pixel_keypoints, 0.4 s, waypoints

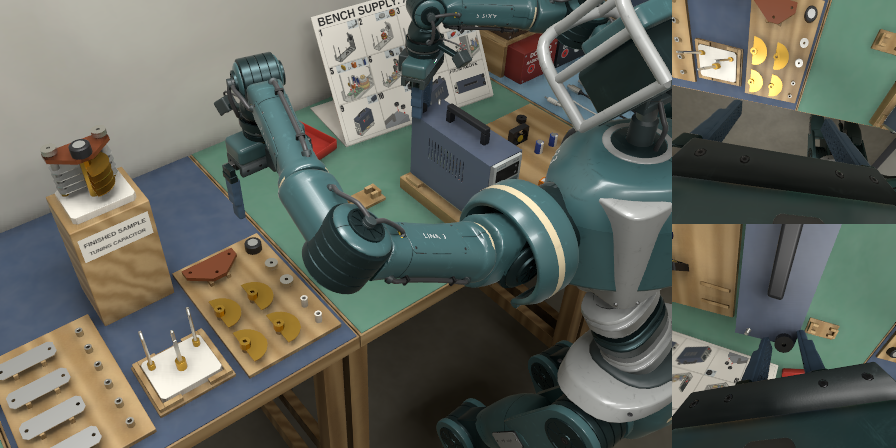R 170 -234 1460, 4 74 67, -43 62 -66, 36. L -99 -46 1148, 4 74 67, 82 -41 40, 110. Base. Camera 1001, -4 -74 -67

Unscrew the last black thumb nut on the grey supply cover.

R586243499589314498580333501 L428360500
